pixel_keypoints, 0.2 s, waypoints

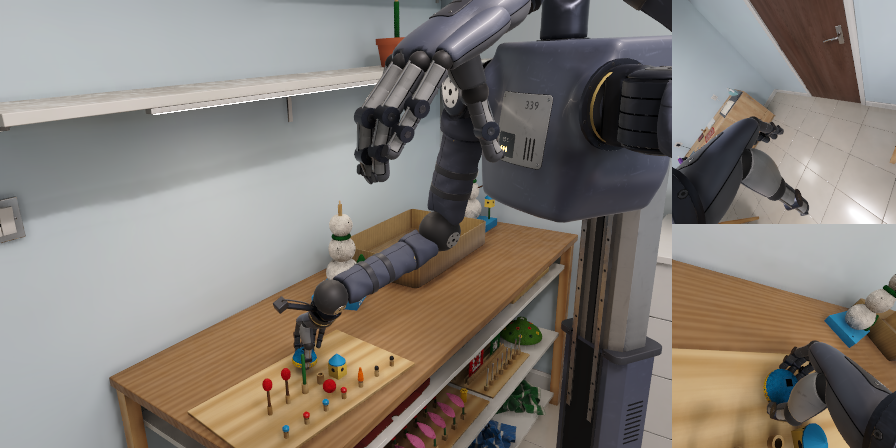R -77 309 1293, -12 96 26, -27 -28 92, 50, tips 15 13 125, 21 78 125, 4 79 126, -12 73 122, -28 74 109. L 82 -58 467, 5 95 31, 95 -14 29, 96, tips 15 12 123, 21 -106 124, 4 -106 125, -13 -107 122, -28 -104 102. Camera 1489, -5 -95 -30

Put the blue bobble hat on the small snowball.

R471595522469672526463656515t500503500i499500500m500497499r500500500l500500500 L597170502654386502533407502
